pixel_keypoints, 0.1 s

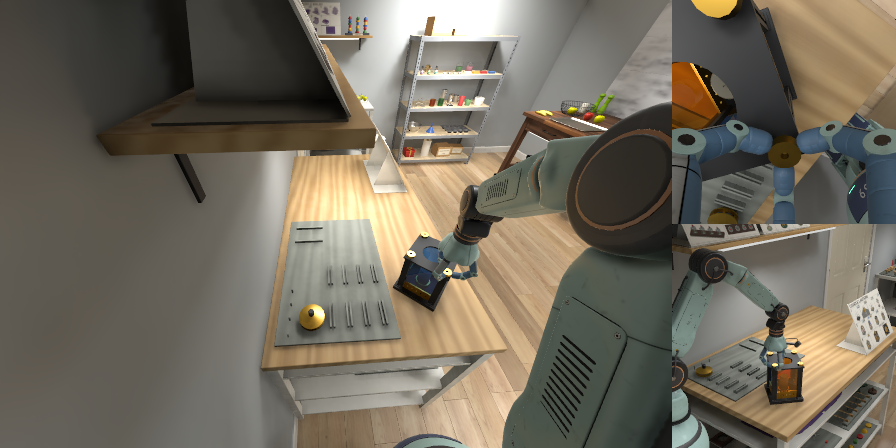R 319 145 650, 0 75 66, 5 66 -75, 23, tips 0 -19 132, 17 11 133, -17 10 132. Base. Head -5 41. Camera 712, 0 -75 -66

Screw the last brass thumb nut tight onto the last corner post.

R623530499605562504611584494t500495500i502502500m497501500 B500500500
